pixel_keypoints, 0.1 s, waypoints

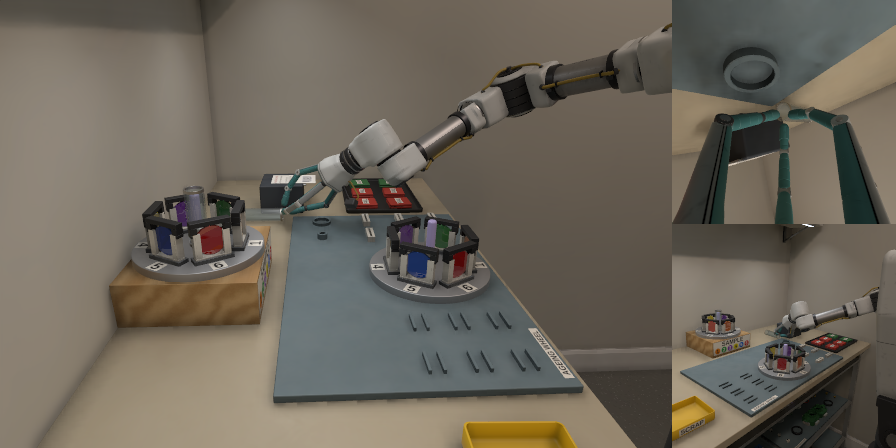R -117 -39 1119, -71 46 54, -71 -42 -57, 16, tips 0 -14 200, 12 7 199, -12 7 199. Base. Camera 414, 0 -93 -37

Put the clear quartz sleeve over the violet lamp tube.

R477439498451482500437471496t500500500i500500500m500500500 B500500500
